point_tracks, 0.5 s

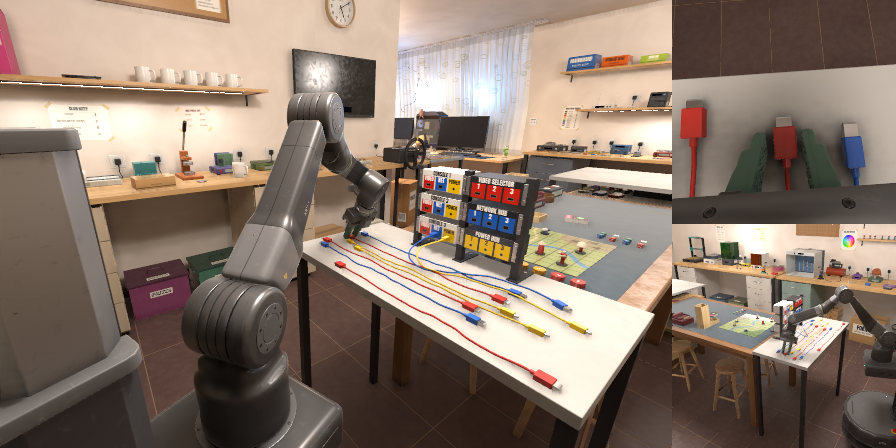R 53 37 1146, -30 70 65, 79 -19 58, 31. Base. Camera 399, 0 -95 -30
0: (361.8, 208.8, 1.069)
1: (344.4, 234.7, 1.132)
2: (355.2, 231.8, 1.161)
base: (0.000, 0.000, 0.000)

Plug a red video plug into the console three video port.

0: (363.0, 205.9, 1.061)
1: (349.4, 231.2, 1.134)
2: (353.9, 230.2, 1.145)
